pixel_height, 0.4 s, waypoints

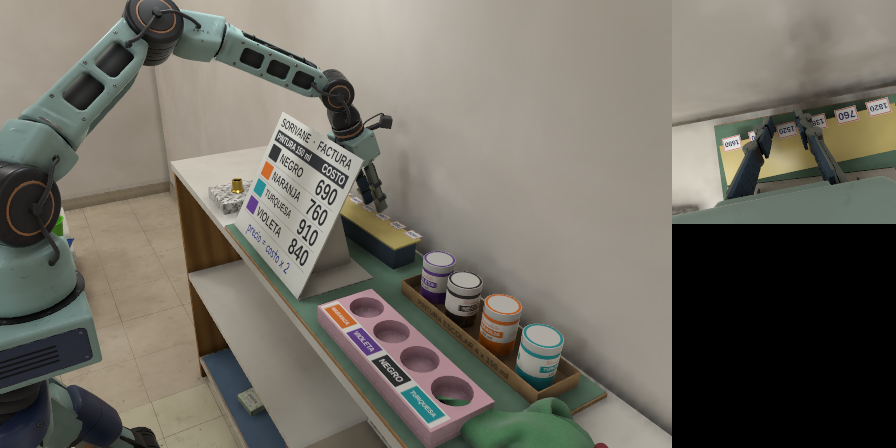R 90 515 1125, 32 92 21, 55 0 -83, 37. Base. Camera 597, 1 46 89, 100 -1 0

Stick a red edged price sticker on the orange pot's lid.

R372198081500500500494 B500500500
